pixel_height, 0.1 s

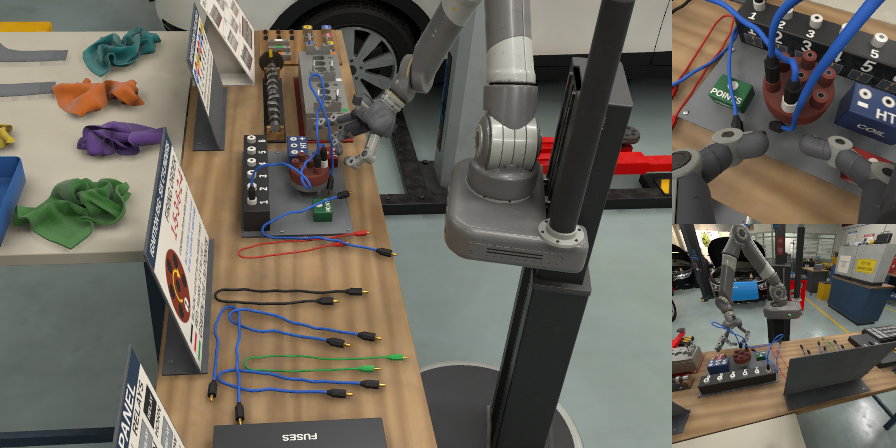R 49 1077 1726, -64 71 -30, -43 0 90, 29, tips 0 -27 158, 30 125 157, 0 25 160, -30 122 160. Base. Camera 1171, 2 60 80, 100 -3 0

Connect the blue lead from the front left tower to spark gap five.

R336159091500500500499t500500500i500500500m500500500r500504496 B500500500
